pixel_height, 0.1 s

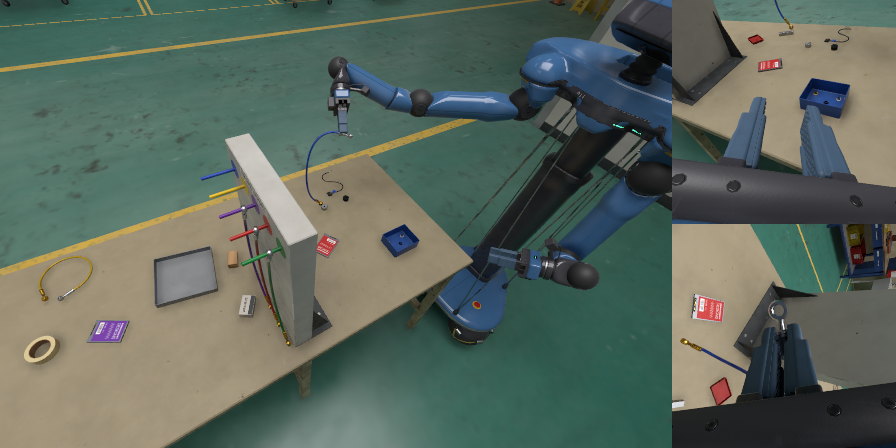R 73 599 897, 11 55 -83, 2 -83 -55, 9. L 554 752 517, -84 30 45, 54 32 78, 34. Base. Camera 1022, 6 78 63, 100 -8 0

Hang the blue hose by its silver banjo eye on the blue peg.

R347133442485510468491 L492254270 B500500500
